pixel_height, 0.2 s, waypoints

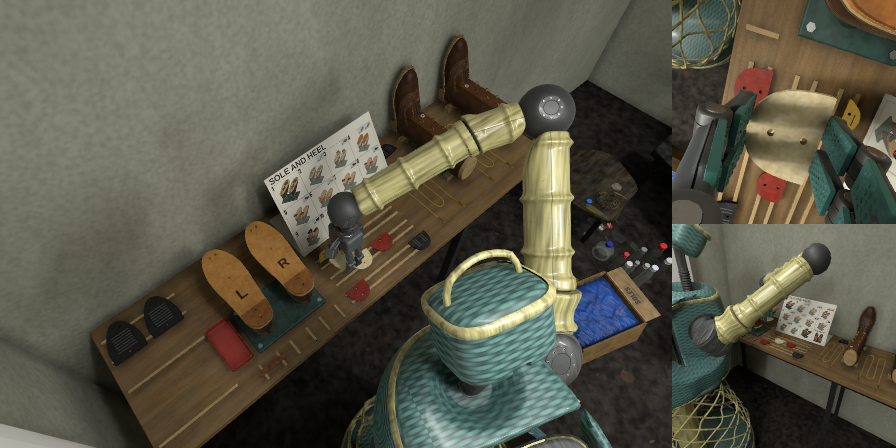R -2 1111 601, 0 100 0, -64 0 76, 54. Base. Camera 1299, -2 84 54, 100 3 0

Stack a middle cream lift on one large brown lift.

R328259211500500501492 B500500500
